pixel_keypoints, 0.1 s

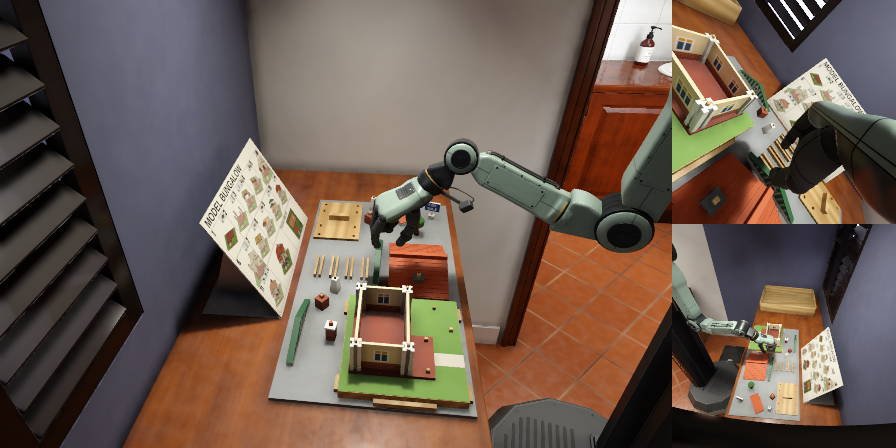R 127 42 1122, -12 72 68, -97 5 -23, 21, tips 19 28 148, 20 84 150, 8 52 89, -13 49 80. Base. Camera 809, -1 -82 -57

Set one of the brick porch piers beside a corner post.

R559457542554510541541512540t500501500i500500500m500500500r500500500 B500500500
